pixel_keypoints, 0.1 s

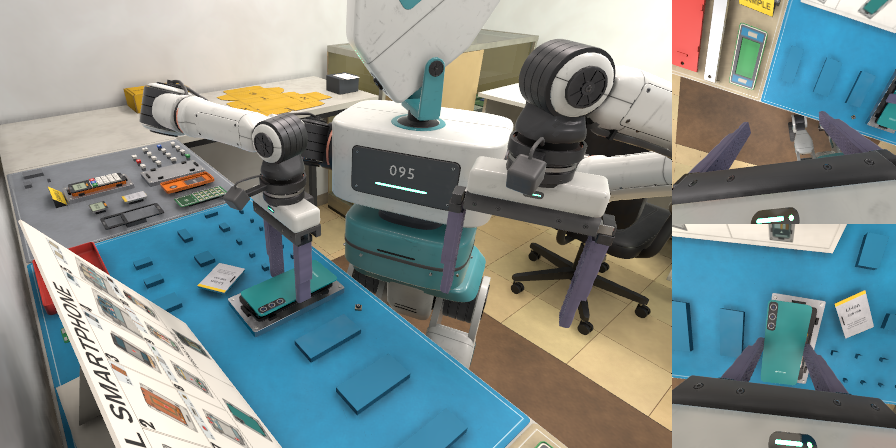R -80 99 730, -1 85 52, -61 -42 67, 73. L 207 89 516, -1 86 52, -90 -23 37, 128. Base. Camera 514, 0 -86 -52

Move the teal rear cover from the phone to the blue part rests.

R450498493468606497441569490 L689479500 B500500500
